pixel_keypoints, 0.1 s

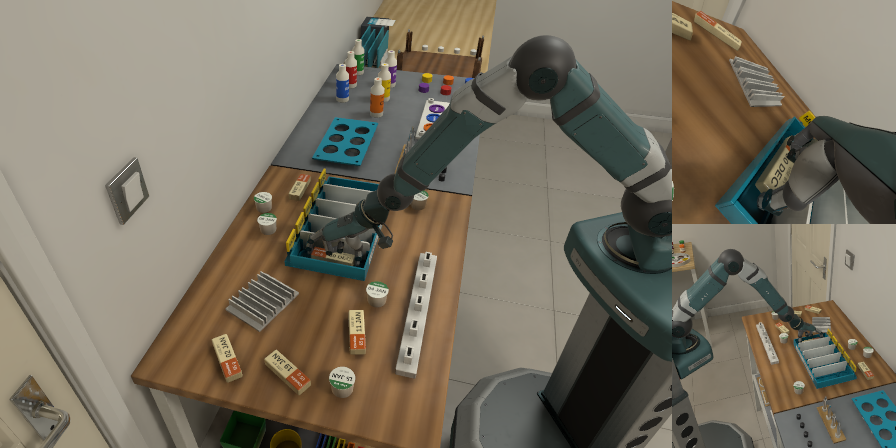R 7 80 1188, 0 71 70, -99 -12 12, 58, tips 15 7 125, 21 42 64, 3 117 123. Base. Camera 866, -1 -76 -65

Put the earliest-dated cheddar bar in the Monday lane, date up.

R502495500521554499483546501t503491500i500499501m500514494 B500500500
